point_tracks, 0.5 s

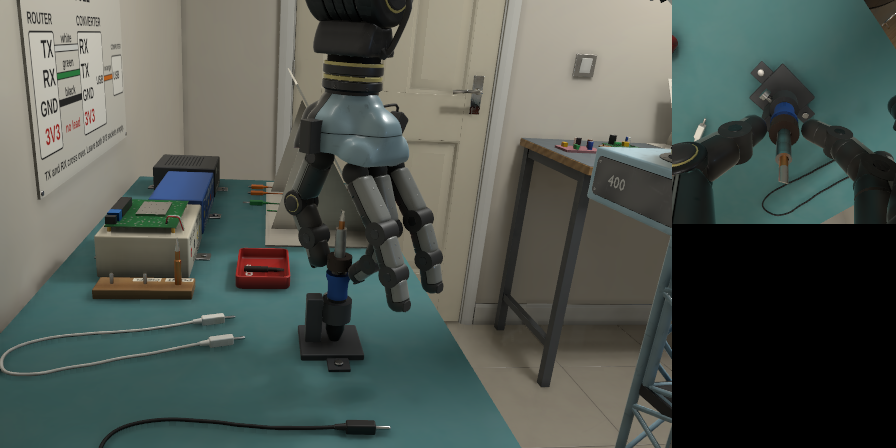R 4 35 614, -7 95 31, 75 26 -61, 32, tips 0 -28 176, 30 99 174, 0 27 178, -30 100 174. Camera 1186, 6 -95 -31
0: (346.7, 146.0, 0.576)
1: (320.9, 248.3, 0.630)
2: (357.0, 262.1, 0.598)
3: (0.000, -0.028, 0.176)
4: (0.030, 0.099, 0.174)
5: (0.000, 0.027, 0.178)
6: (-0.030, 0.100, 0.174)

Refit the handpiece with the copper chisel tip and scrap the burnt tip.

0: (347.0, 141.3, 0.575)
1: (317.0, 242.7, 0.632)
2: (362.1, 259.7, 0.593)
3: (0.000, -0.035, 0.176)
4: (0.030, 0.124, 0.158)
5: (0.000, 0.033, 0.178)
6: (-0.030, 0.123, 0.158)
